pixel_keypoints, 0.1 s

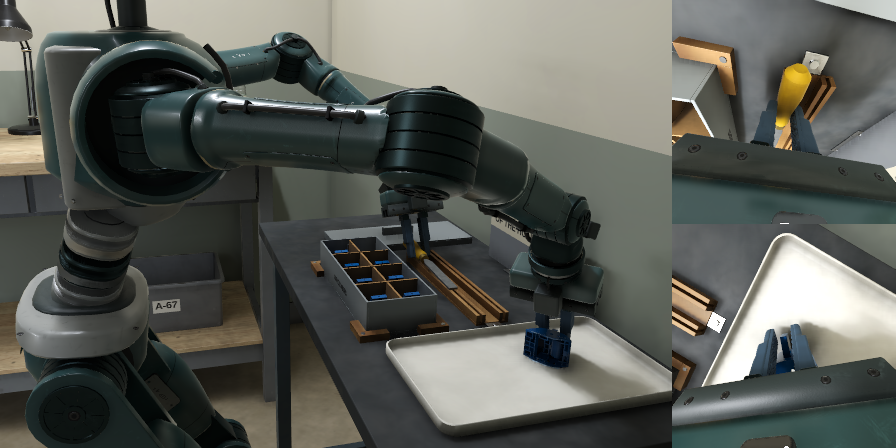R 310 155 910, 18 79 58, 84 18 -51, 19. L 159 52 1235, 14 99 -5, 97 -12 23, 18. Base. Camera 451, 1 -95 -30

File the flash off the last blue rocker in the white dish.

R721558513702658499730669499 L572450501585540500576542504 B500500500
